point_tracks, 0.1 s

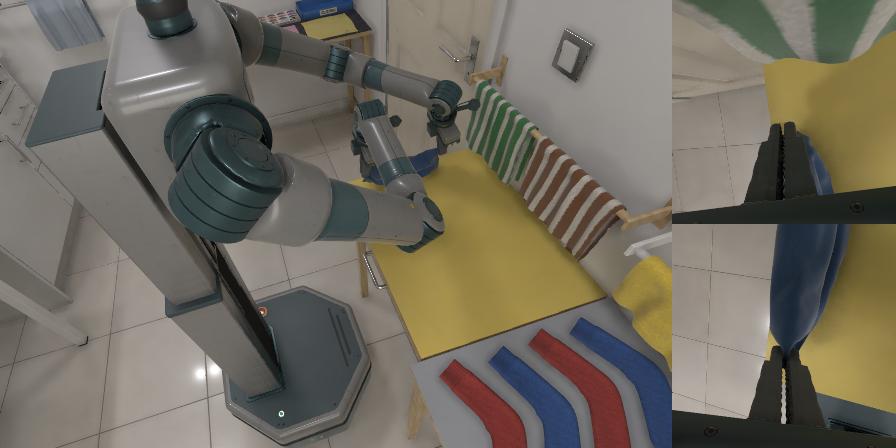R 91 -167 1179, 1 42 91, 30 86 -41, 5. L 344 -242 1208, 23 34 91, 30 87 -40, 3. Base. Camera 1641, -9 -63 -77
0: (365.9, 147.5, 1.070)
1: (362.3, 167.3, 1.184)
2: (364.9, 173.7, 1.174)
10: (442.1, 127.4, 1.099)
11: (442.3, 151.4, 1.204)
12: (439.4, 145.8, 1.213)
base: (0.000, 0.000, 0.000)

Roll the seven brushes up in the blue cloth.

0: (367.0, 151.0, 1.066)
1: (362.0, 166.3, 1.183)
2: (364.3, 172.7, 1.176)
10: (443.4, 130.5, 1.094)
11: (441.6, 150.3, 1.206)
12: (439.2, 144.7, 1.212)
